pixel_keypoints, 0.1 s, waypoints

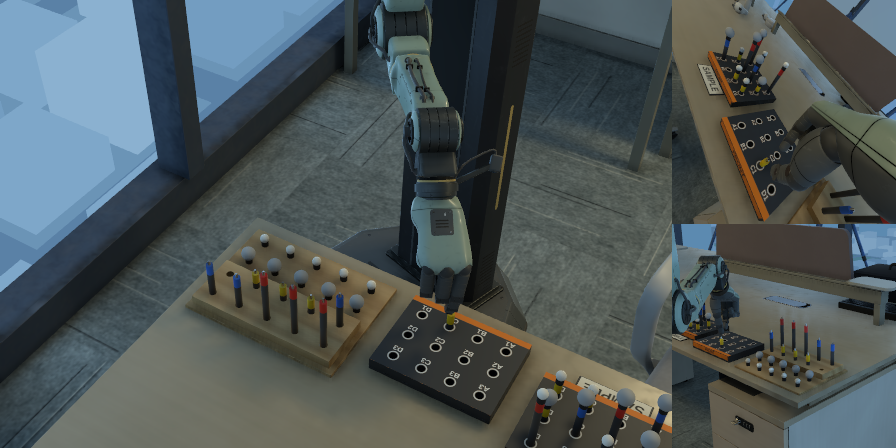R 176 111 1496, 0 74 67, 4 67 -74, 13, tips 19 33 148, 21 79 150, 8 52 86, -14 50 77. Camera 1204, 0 -73 -68

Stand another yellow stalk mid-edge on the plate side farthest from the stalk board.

R600493488595568488595588490t500500500i499500500m500501502r500499503
